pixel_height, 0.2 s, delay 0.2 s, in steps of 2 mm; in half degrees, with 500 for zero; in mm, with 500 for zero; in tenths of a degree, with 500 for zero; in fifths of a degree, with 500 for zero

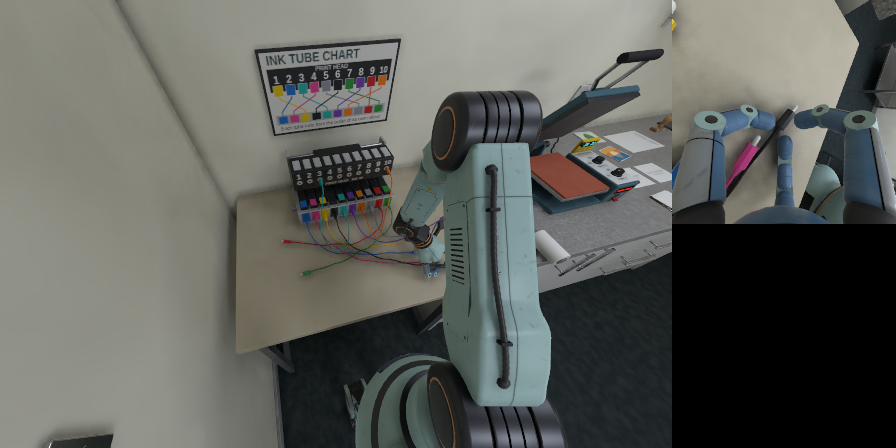R 354 698 376, 60 79 -13, 20 -30 -93, 25, tips 0 -19 132, 18 10 133, -18 11 132. Base. Head -14 52. Camera 1557, 0 78 62, 100 0 0

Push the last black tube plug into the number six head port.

R440265428500500500492t500504501i496498500m504496501
